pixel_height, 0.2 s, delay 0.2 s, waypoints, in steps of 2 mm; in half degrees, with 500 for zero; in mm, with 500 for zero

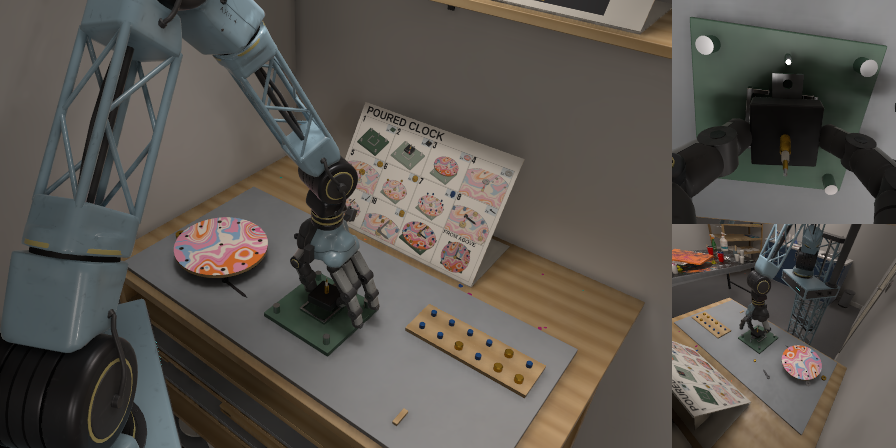R -1 845 915, 0 100 1, 83 0 -56, 50, tips 0 -37 176, 30 95 176, 0 37 178, -30 95 176. Camera 1778, 1 59 80, 100 -2 0

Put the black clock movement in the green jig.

R321292461500510500486t500511498i500500500m500483496r500500500
